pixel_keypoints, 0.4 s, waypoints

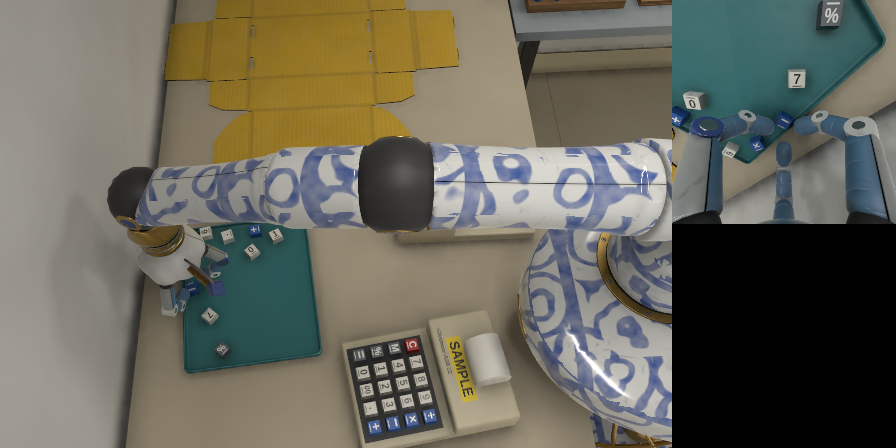R -220 89 1037, 4 47 88, -94 31 -12, 25, tips 0 -21 132, 18 10 133, -18 10 133. Base. Camera 974, -4 -47 -88

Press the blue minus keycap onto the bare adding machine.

R336543515368588513342600514t500500500i500500499m500500500 B500500500
